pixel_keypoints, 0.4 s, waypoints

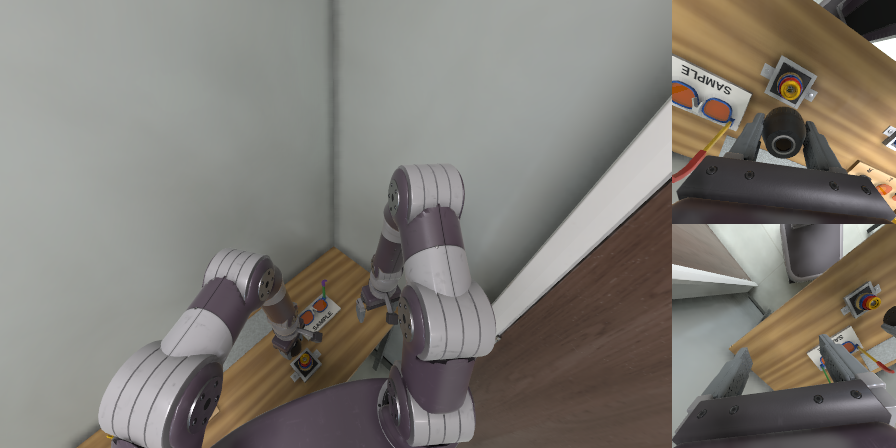R 120 258 757, 0 72 70, -95 23 -23, 94. L -136 384 803, -1 71 70, -45 63 -64, 54. Base. Camera 947, 0 -72 -70

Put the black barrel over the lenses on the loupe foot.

R544596500556619500522637500 L464673496463712498471680494 B500500500
